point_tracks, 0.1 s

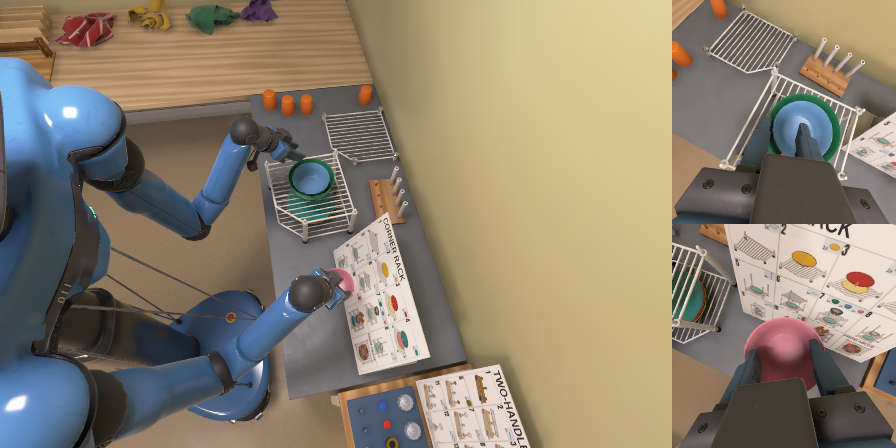R 1 167 953, 27 10 96, 70 66 -27, 63. L -121 -222 1092, 50 6 87, 51 79 -34, 34. Base. Camera 1997, 7 -44 -90
0: (321.5, 288.5, 0.838)
1: (324.5, 274.3, 0.964)
2: (346.1, 295.9, 0.942)
10: (270.2, 141.1, 0.988)
11: (299.8, 157.4, 1.082)
12: (291.6, 144.9, 1.101)
base: (0.000, 0.000, 0.000)

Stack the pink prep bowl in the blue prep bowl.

0: (321.5, 288.4, 0.838)
1: (323.6, 273.1, 0.965)
2: (347.2, 296.8, 0.941)
10: (270.2, 141.1, 0.988)
11: (299.8, 157.4, 1.083)
12: (291.6, 144.8, 1.101)
base: (0.000, 0.001, -0.002)
